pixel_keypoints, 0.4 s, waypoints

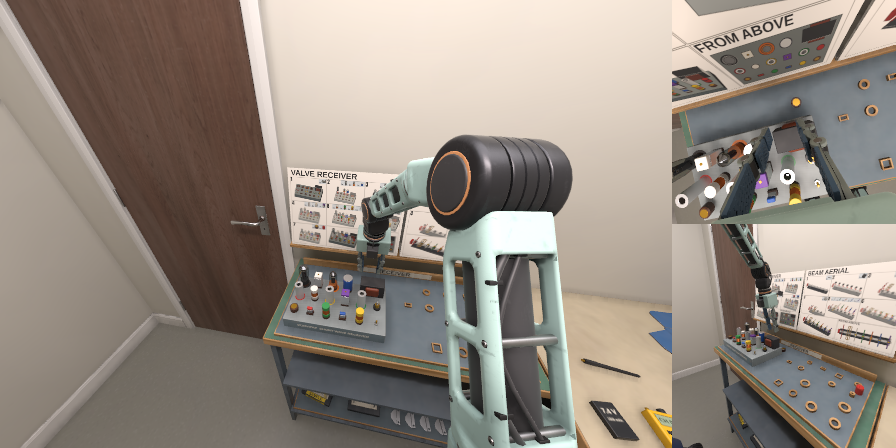R 118 150 780, 4 68 73, 98 10 -15, 44. Base. Camera 714, 0 -84 -55

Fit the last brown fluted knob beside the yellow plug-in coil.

R546537578534563569551567569 B500500500
